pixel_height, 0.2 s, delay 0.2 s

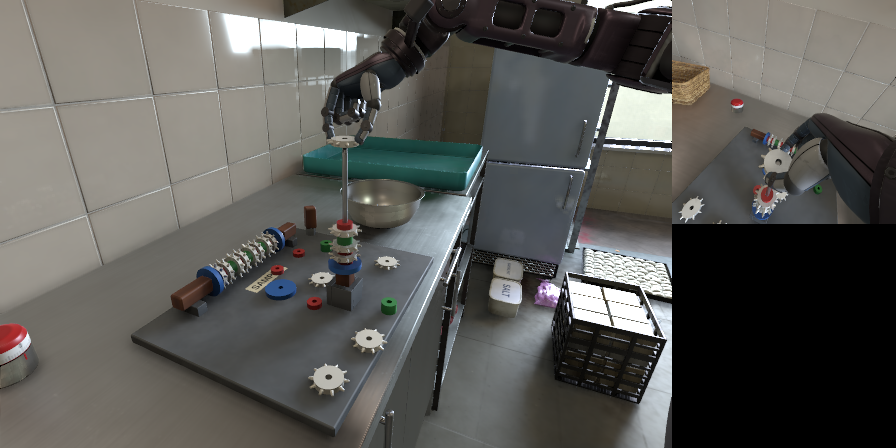R 11 90 509, -21 89 -40, -89 0 46, 19, tips 13 17 104, 12 60 105, 6 38 53, -9 35 47, -18 35 43. Base. Camera 372, 0 40 92, 100 1 0

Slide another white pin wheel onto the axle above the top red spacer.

R344158249501499501485t501515497i502485496m500500500r500500500l500500500 B500500500
